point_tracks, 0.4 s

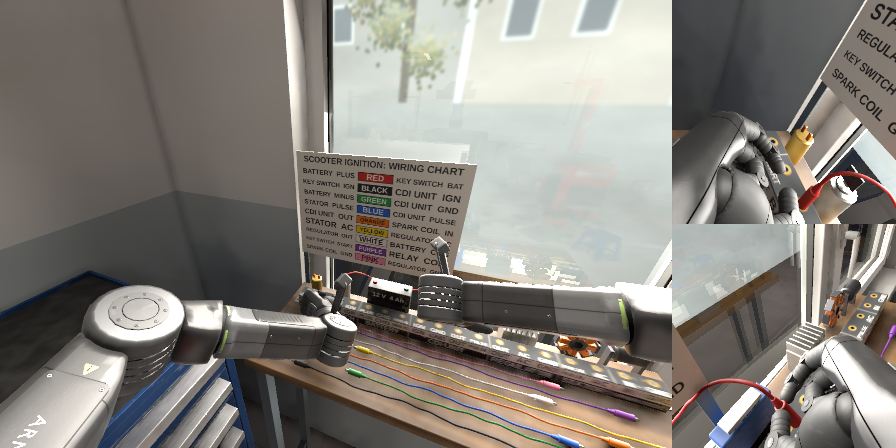R 279 191 605, 4 42 91, 100 3 -5, 1, tips 18 34 106, 19 56 108, 6 44 65, -10 42 58, -22 41 53. L -15 192 707, 40 9 91, 89 21 -41, 6, tips 18 -32 106, 18 -63 108, 6 -43 69, -10 -41 60, -22 -40 54. Base. Camera 546, 0 -90 -43
0: (483.0, 298.9, 0.496)
1: (453.5, 307.0, 0.606)
2: (463.1, 307.5, 0.605)
3: (0.018, 0.034, 0.106)
4: (0.019, 0.056, 0.108)
5: (0.006, 0.044, 0.065)
6: (-0.010, 0.042, 0.058)
7: (-0.022, 0.041, 0.053)
10: (307.2, 303.7, 0.598)
11: (333.8, 296.9, 0.702)
12: (325.2, 293.8, 0.713)
13: (0.018, -0.032, 0.106)
14: (0.018, -0.063, 0.108)
15: (0.006, -0.043, 0.069)
16: (-0.010, -0.041, 0.060)
17: (-0.022, -0.040, 0.054)
base: (0.000, 0.000, 0.000)

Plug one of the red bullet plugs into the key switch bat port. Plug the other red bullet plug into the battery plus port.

0: (475.7, 298.9, 0.498)
1: (448.4, 306.1, 0.609)
2: (457.4, 306.5, 0.608)
3: (0.018, 0.036, 0.105)
4: (0.020, 0.051, 0.106)
5: (0.006, 0.044, 0.066)
7: (-0.021, 0.040, 0.053)
10: (283.3, 281.4, 0.591)
11: (315.0, 291.3, 0.683)
12: (307.5, 287.2, 0.697)
13: (0.018, -0.033, 0.106)
15: (0.006, -0.043, 0.074)
16: (-0.010, -0.041, 0.065)
17: (-0.022, -0.040, 0.057)
